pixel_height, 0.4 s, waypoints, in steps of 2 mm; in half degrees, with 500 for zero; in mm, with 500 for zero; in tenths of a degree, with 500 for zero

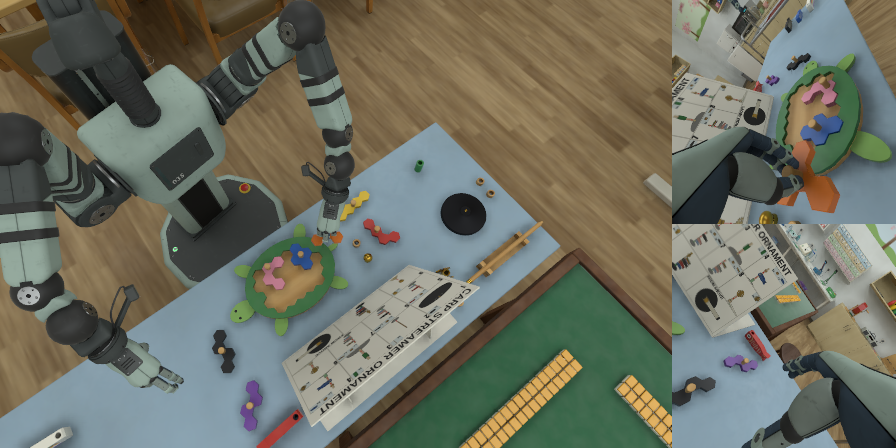R -340 839 36, 0 100 0, 73 0 -68, 81, tips 13 -11 103, 20 89 104, 5 90 105, -8 33 56. L -24 990 375, 1 100 0, 22 0 97, 6, tips 13 -31 105, 20 -49 105, 5 -50 105, -8 -35 49. Base. Camera 1797, 0 93 37, 100 0 0

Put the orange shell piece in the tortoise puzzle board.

R159364479500500500500t500500500i500500500m500500500r500500500 L295251402500496500494t500494498i499503499m500505498r500501500 B500500500
